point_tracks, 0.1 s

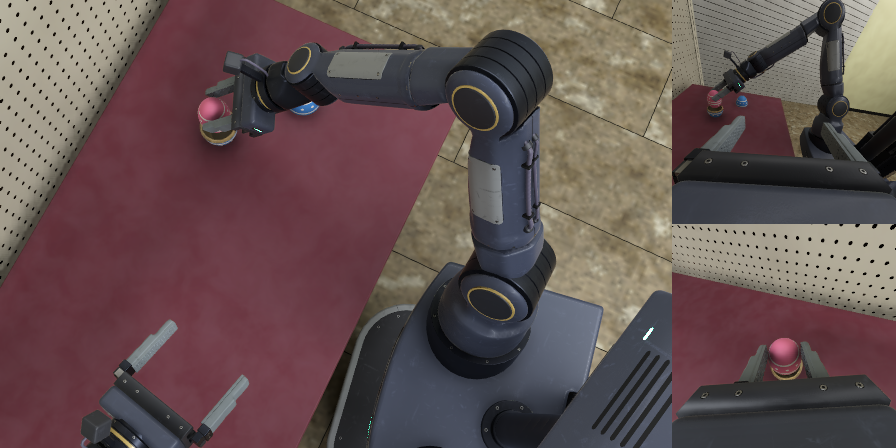R -193 -180 1230, -75 12 65, 4 -97 23, 47. L -166 167 973, 61 -69 39, 79 52 -31, 110. Camera 2116, 0 -23 -97
0: (265.1, 90.9, 1.152)
1: (211.0, 128.7, 1.223)
2: (214.1, 88.7, 1.238)
10: (133.5, 433.6, 0.926)
11: (241.4, 387.6, 0.953)
12: (163.9, 327.4, 0.993)

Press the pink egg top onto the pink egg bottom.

0: (264.9, 91.3, 1.152)
1: (211.1, 126.2, 1.224)
2: (213.8, 92.0, 1.237)
10: (133.5, 433.9, 0.926)
11: (241.4, 387.8, 0.953)
12: (163.9, 327.6, 0.993)
